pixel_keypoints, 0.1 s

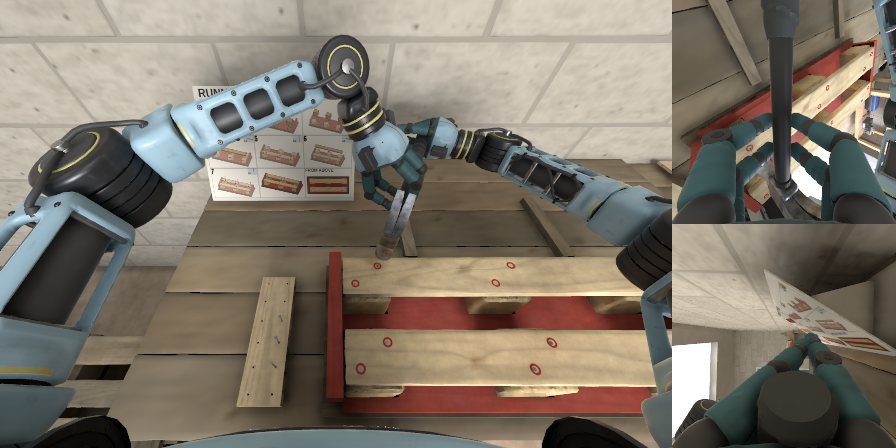R 133 -215 559, -93 -29 23, 0 61 80, 0, tips 18 21 128, 19 30 141, -19 7 139, -19 -10 139. L 119 -47 426, 53 69 49, 75 -11 -65, 12, tips 19 12 130, 19 -17 130, -19 -16 131, -19 13 130. Base. Head 0 50. Camera 489, 0 -63 -77

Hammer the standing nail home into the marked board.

R610375498557354499555365499t500535461i500444482m500502500r500500500 L535369497572456507561460488t500490496i500520491m500522489r500482491 B500500500 E500500
